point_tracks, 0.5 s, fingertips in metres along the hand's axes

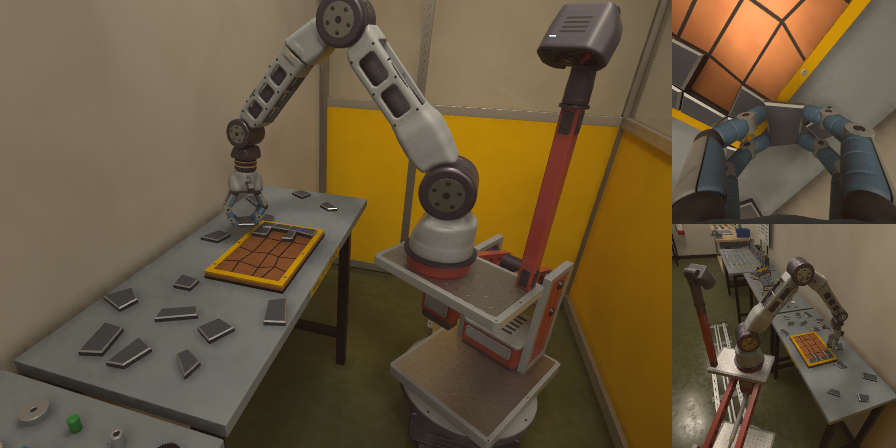R -263 -14 1136, -10 91 41, -91 7 -40, 37, tips 18 -26 146, 18 28 146, -18 24 145, -18 -24 145. Base. Camera 546, 2 -90 -43
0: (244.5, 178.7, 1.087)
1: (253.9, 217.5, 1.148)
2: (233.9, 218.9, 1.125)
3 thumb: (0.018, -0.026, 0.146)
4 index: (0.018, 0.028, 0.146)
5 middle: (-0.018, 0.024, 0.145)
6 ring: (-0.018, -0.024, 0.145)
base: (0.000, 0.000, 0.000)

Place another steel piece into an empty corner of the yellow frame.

0: (230.7, 198.8, 0.954)
1: (237.8, 242.7, 1.007)
2: (221.4, 240.3, 1.007)
3 thumb: (0.018, -0.014, 0.143)
4 index: (0.018, 0.011, 0.142)
5 middle: (-0.018, 0.012, 0.141)
6 ring: (-0.018, -0.014, 0.142)
